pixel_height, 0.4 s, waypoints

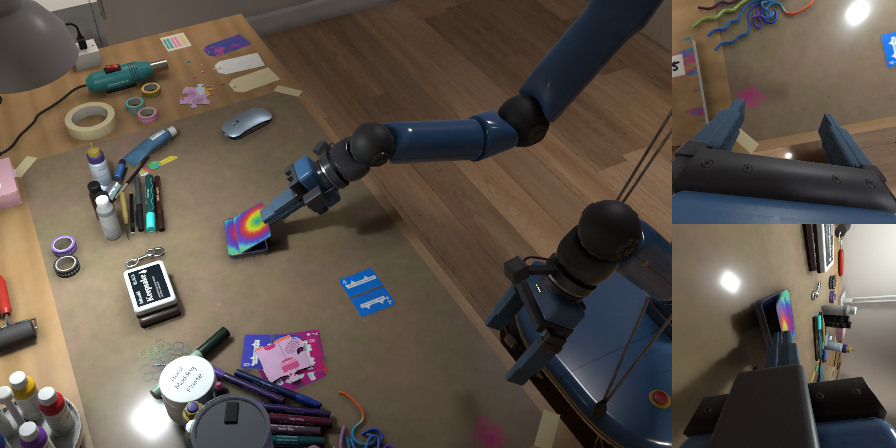R -132 897 918, -81 55 -20, -53 -84 -13, 0. L 228 844 594, -47 86 -18, -10 15 98, 94. Camera 944, -1 71 71, 100 1 0

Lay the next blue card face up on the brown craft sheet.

R267201081487508495500 L506346099
